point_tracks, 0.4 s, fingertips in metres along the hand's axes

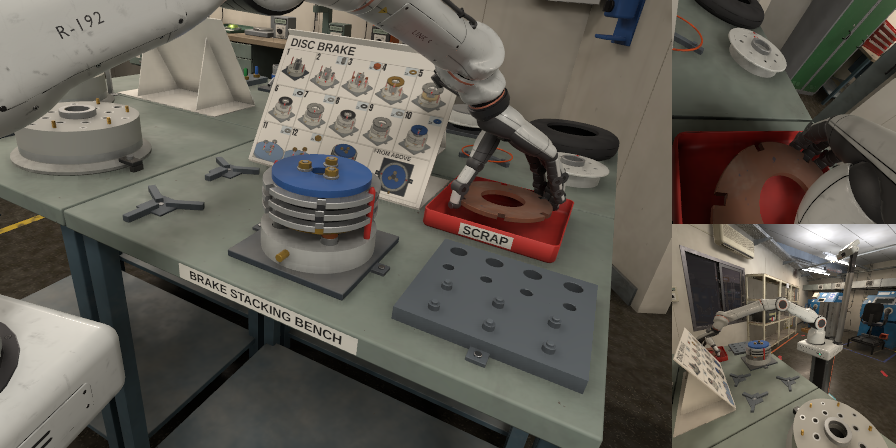R 309 -45 890, -7 89 46, 96 -6 26, 136, tips 22 -25 170, 30 162 169, 6 160 172, -17 158 168, -39 148 145. Base. Camera 1264, 7 -89 -46
0: (513.4, 137.5, 0.836)
1: (461.4, 201.0, 0.870)
2: (533.4, 197.1, 0.911)
3 thumb: (0.022, -0.025, 0.170)
4 index: (0.030, 0.162, 0.169)
5 middle: (0.006, 0.160, 0.172)
6 ring: (-0.017, 0.158, 0.168)
7 little: (-0.039, 0.148, 0.145)
base: (0.000, 0.000, 0.000)

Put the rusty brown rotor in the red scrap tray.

0: (510.8, 147.1, 0.843)
1: (459.4, 209.8, 0.877)
2: (530.8, 205.4, 0.918)
3 thumb: (0.018, 0.008, 0.176)
4 index: (0.029, 0.135, 0.176)
5 middle: (0.007, 0.145, 0.174)
6 ring: (-0.016, 0.148, 0.171)
7 little: (-0.040, 0.153, 0.142)
